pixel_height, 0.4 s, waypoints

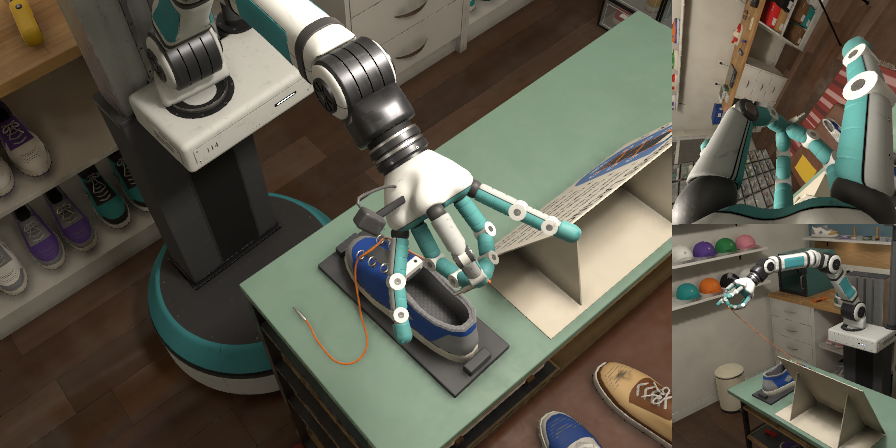R 97 663 388, 49 53 -70, 7 77 63, 2, tips 0 -8 134, 94 -30 143, 7 8 134, -6 7 134, -100 -32 140. Base. Camera 1114, -7 81 58, 100 8 0

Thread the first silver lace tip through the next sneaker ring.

R479358395497505499498t500505496i500500500m496495496r503497497l498499498 B500500500
